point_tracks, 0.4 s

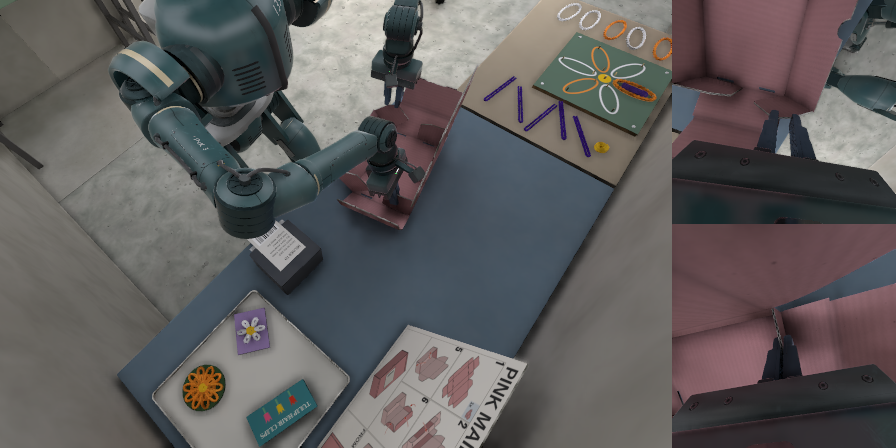R 142 -62 837, 30 54 79, -46 81 -37, 2. L 149 -323 906, 6 46 89, -89 -38 26, 17. Base. Camera 782, -4 -44 -90
0: (384.5, 164.2, 0.742)
1: (395.5, 193.9, 0.841)
2: (392.0, 200.9, 0.833)
10: (396.2, 59.7, 0.800)
11: (385.3, 97.7, 0.911)
12: (398.3, 101.8, 0.902)
base: (0.000, 0.000, 0.000)

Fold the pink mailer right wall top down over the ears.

0: (385.0, 165.1, 0.744)
1: (395.3, 194.8, 0.843)
2: (392.1, 201.2, 0.836)
10: (412.8, 71.8, 0.803)
11: (397.3, 107.2, 0.916)
12: (414.7, 112.9, 0.904)
